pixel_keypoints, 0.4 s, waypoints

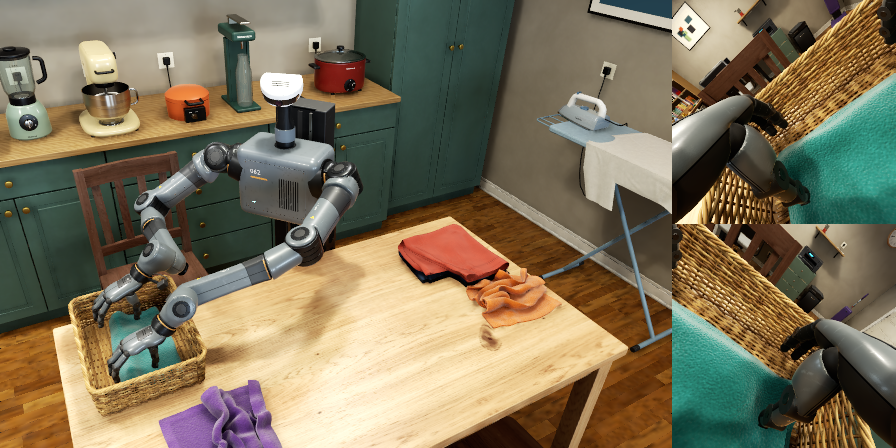R -627 272 1612, -19 87 45, -86 7 -50, 83, tips 17 -3 123, 28 96 124, 6 96 125, -17 96 121. L -524 373 1457, -20 88 43, 86 -5 50, 83, tips 17 4 123, 28 -96 125, 6 -96 125, -17 -96 121. Base. Camera 1915, 3 -85 -53

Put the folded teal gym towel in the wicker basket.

R286589503302636501269644504t500501500i500499500m500500500r500500500 L303656501320706500283716504t500499500i500501500m500501500r500501500 B500500500
